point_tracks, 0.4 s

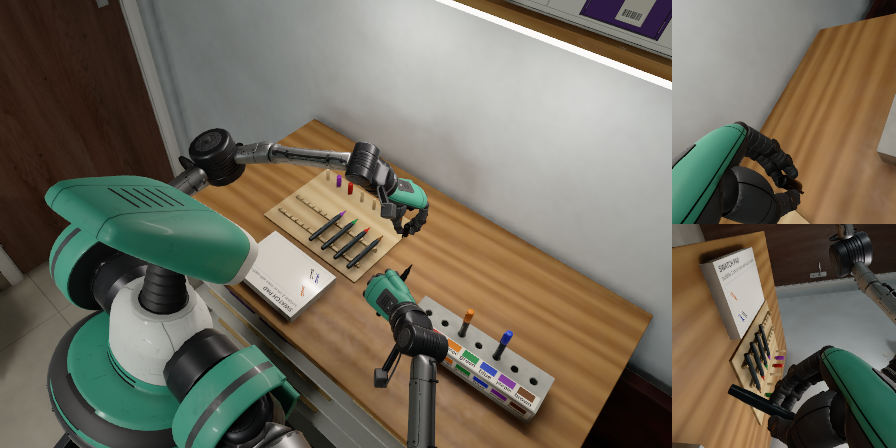R 111 141 992, 32 0 95, -77 -59 26, 8, tips 15 34 124, 24 57 125, 7 57 125, -10 43 56, -22 41 51. L 150 8 1058, -2 65 76, -97 18 -18, 8, tips 15 -36 125, 24 -59 125, 6 -58 125, -10 -42 56, -22 -41 51. Base. Camera 970, 2 -66 -75
0: (375.6, 301.6, 0.879)
1: (395.5, 297.0, 0.989)
2: (384.4, 288.2, 0.996)
3: (0.015, 0.034, 0.124)
4: (0.024, 0.057, 0.125)
5: (0.007, 0.057, 0.125)
6: (-0.010, 0.043, 0.056)
7: (-0.022, 0.041, 0.051)
10: (412.2, 187.5, 0.966)
11: (398.3, 227.9, 1.055)
12: (410.6, 225.5, 1.060)
13: (0.015, -0.036, 0.125)
14: (0.024, -0.059, 0.125)
15: (0.006, -0.058, 0.125)
16: (-0.010, -0.042, 0.056)
17: (-0.022, -0.041, 0.051)
base: (0.000, 0.000, 0.000)

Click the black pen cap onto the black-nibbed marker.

0: (393.5, 339.4, 0.884)
1: (419.4, 305.9, 0.977)
2: (410.3, 301.3, 0.982)
3: (0.016, 0.048, 0.119)
4: (0.022, 0.049, 0.122)
5: (0.006, 0.051, 0.123)
6: (-0.011, 0.043, 0.056)
7: (-0.021, 0.041, 0.051)
10: (426.4, 204.8, 0.878)
11: (411.6, 246.8, 0.967)
12: (421.5, 246.1, 0.969)
13: (0.016, -0.044, 0.122)
14: (0.023, -0.055, 0.124)
15: (0.006, -0.055, 0.124)
16: (-0.011, -0.042, 0.056)
17: (-0.021, -0.041, 0.052)
